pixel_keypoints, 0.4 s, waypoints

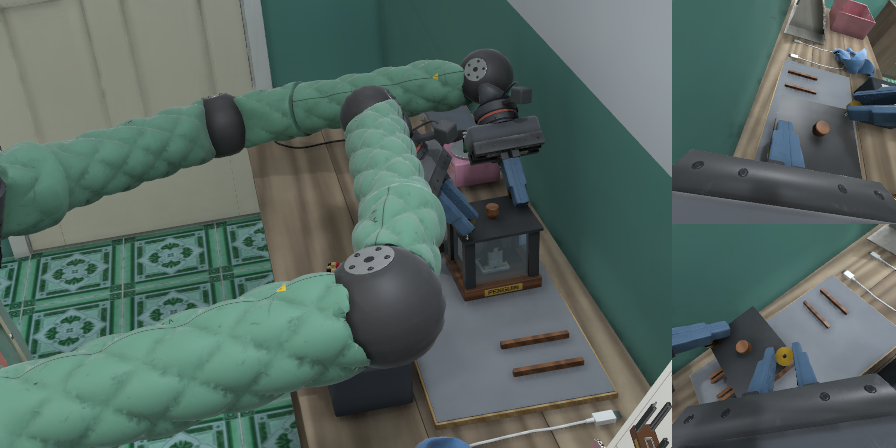R 190 -6 1449, 68 70 23, -29 54 -79, 24. L 281 -40 1517, 21 93 -29, -98 18 -11, 0. Camera 1732, -9 -84 -54

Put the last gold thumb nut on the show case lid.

R574407501631483499626504502 L662356500675463500689459501
